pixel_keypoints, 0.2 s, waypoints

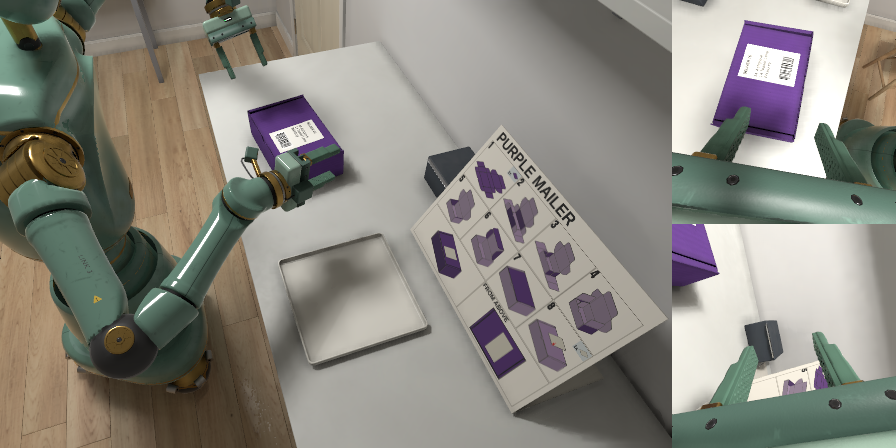R -12 -119 918, 76 -40 51, 15 -66 -74, 60. L -208 -369 1086, 38 87 30, -88 44 -17, 70. Base. Camera 828, 0 -62 -79

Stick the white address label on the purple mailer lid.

R444441500490431500496386500 L381173504387260504422239504 B500500500
